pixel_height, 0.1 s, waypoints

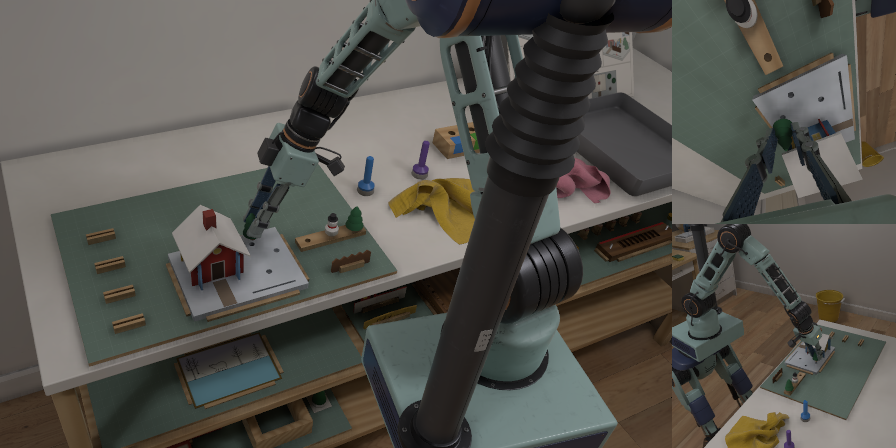R -79 804 911, -38 92 -11, 27 0 -96, 27. Base. Camera 884, 6 66 75, 100 -8 0

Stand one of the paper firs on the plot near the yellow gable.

R254220078500500500497 B500500500
